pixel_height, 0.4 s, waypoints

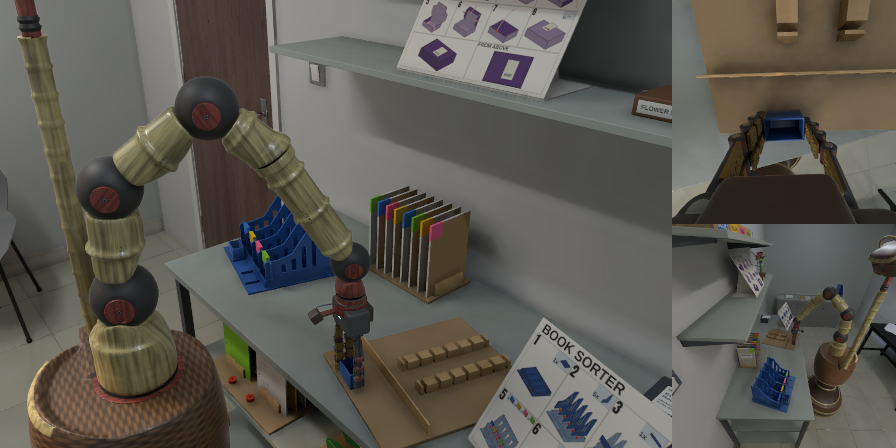R 24 877 1054, 1 100 0, 39 0 -92, 57. Base. Camera 917, 0 44 90, 100 1 0

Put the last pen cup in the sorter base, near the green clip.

R346356067500500501494 B500500500
